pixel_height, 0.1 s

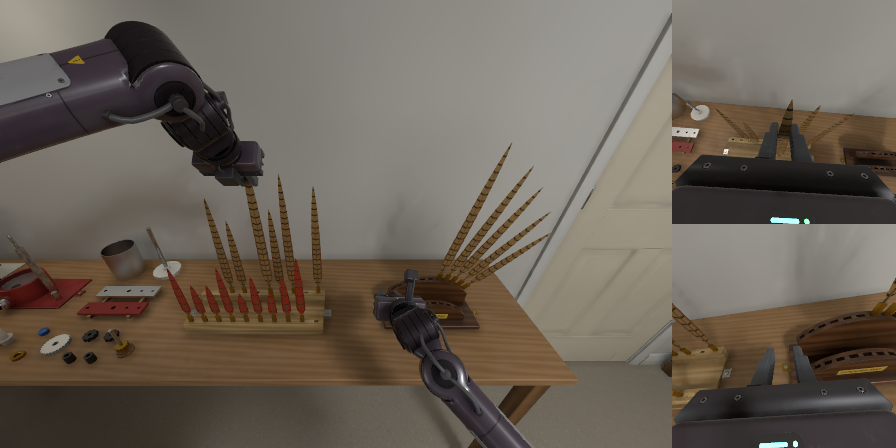R 142 515 470, -3 50 87, 100 6 0, 26. L -192 203 512, 0 70 71, 100 0 0, 16. Base. Head 0 31. Camera 650, 0 52 85, 100 0 0

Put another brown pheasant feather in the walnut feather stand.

R376296133500500498500 L270180447500500500496 B500500500
